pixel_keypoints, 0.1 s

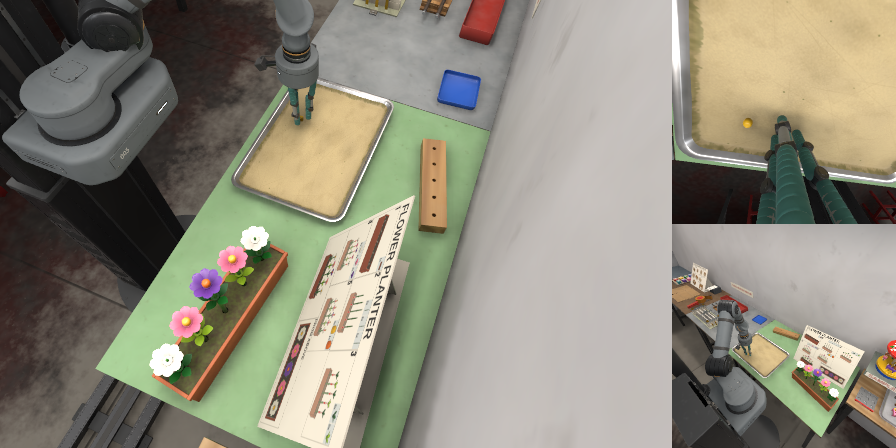R -96 -296 1127, -3 48 88, 58 73 -37, 26. Base. Camera 871, 3 -48 -88

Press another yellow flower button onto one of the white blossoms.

R462285500462332497467341503 B500500500
